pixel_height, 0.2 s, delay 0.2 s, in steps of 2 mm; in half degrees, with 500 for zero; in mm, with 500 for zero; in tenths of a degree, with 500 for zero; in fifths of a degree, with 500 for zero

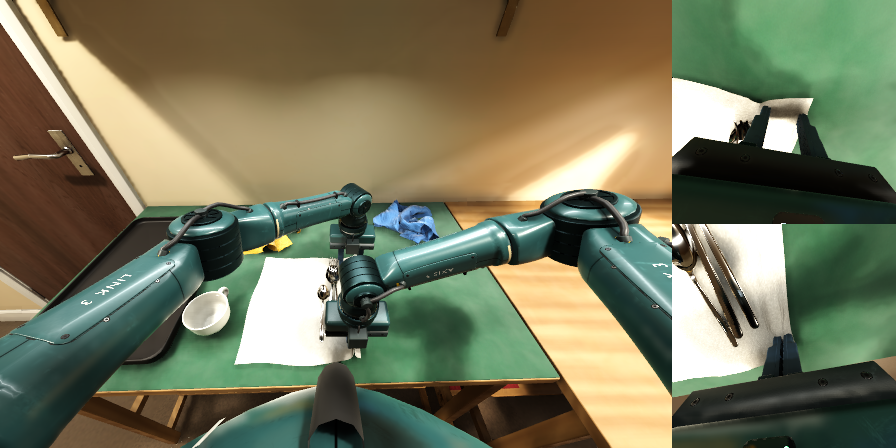R 37 497 211, 0 100 0, 100 0 0, 2. L 39 497 430, -1 100 1, 100 1 -1, 37. Base. Head 0 40. Camera 1311, 0 64 77, 100 0 0

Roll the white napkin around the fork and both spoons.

R352341406500500500498 L349261406500500500495 B500500500
